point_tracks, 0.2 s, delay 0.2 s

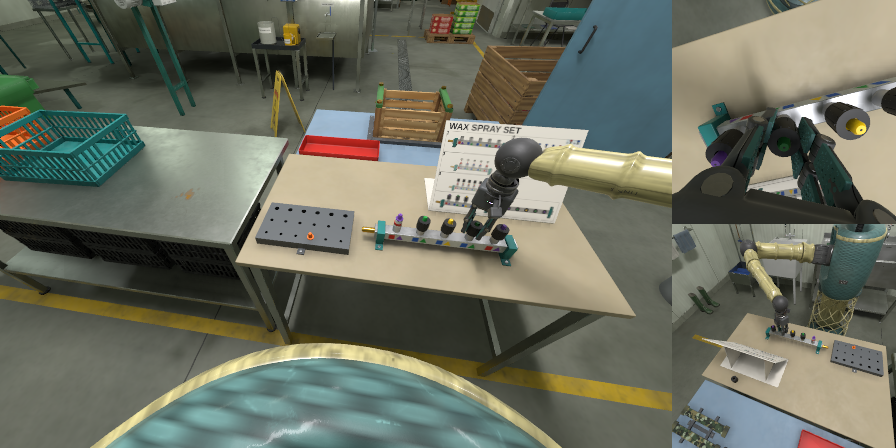R 401 9 729, 1 67 74, -76 -48 44, 30. Base. Camera 617, 0 -67 -74
0: (493.5, 195.0, 0.640)
1: (483.1, 230.6, 0.718)
2: (465.8, 222.1, 0.740)
base: (0.000, 0.000, 0.000)

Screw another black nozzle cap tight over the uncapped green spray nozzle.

0: (494.0, 195.4, 0.640)
1: (477.1, 231.9, 0.716)
2: (471.5, 221.5, 0.742)
